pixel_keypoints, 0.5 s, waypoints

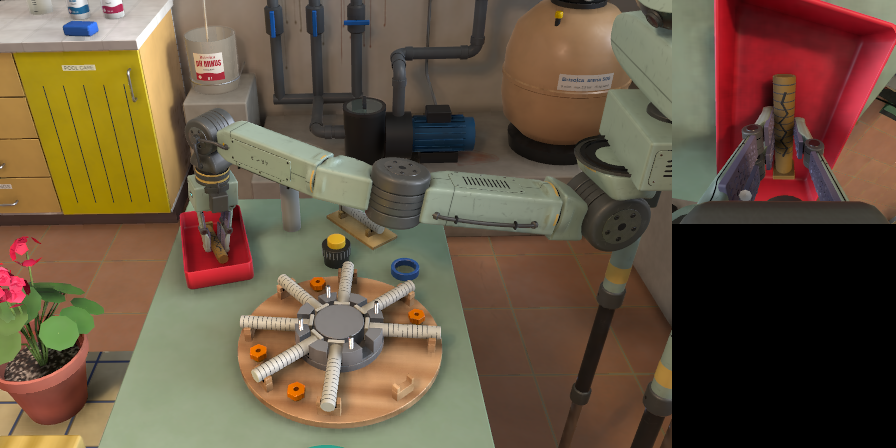R -243 34 1284, -8 81 58, -90 19 -39, 20. Base. Camera 775, -2 -83 -56

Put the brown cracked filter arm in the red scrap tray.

R377452502393523504366531500 B500500500
